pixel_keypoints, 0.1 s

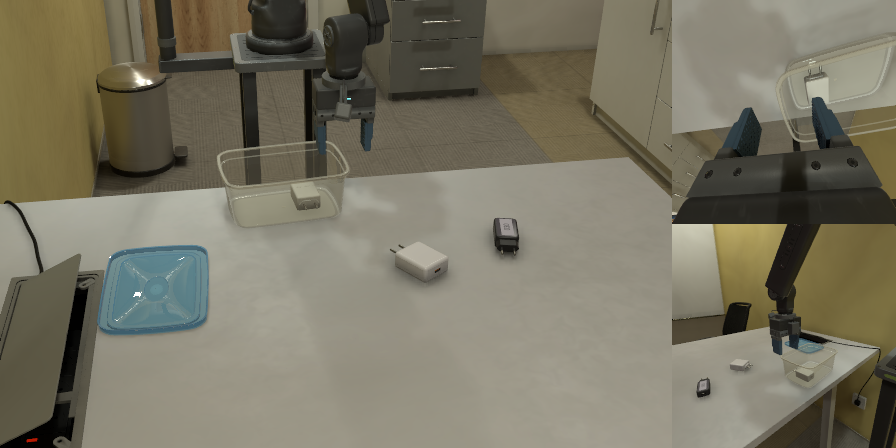R 12 -136 1430, 0 87 50, -99 8 -15, 64. Camera 721, 0 -87 -50

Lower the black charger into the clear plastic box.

R540282488563384487513387490
